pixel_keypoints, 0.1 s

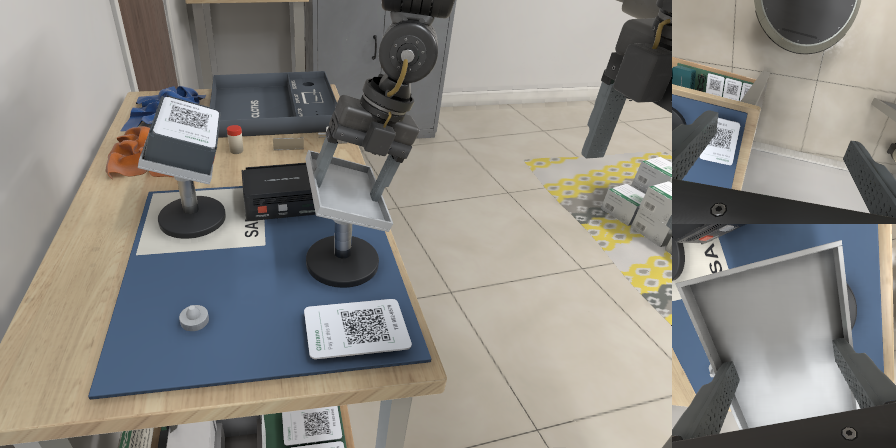R 18 -58 727, -35 78 52, 93 21 32, 82. L 266 -42 437, -2 80 60, 18 59 -79, 110. Base. Camera 546, 2 -80 -60

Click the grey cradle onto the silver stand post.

R542342510477436509542461510 L849221503845491502749378502 B500500500
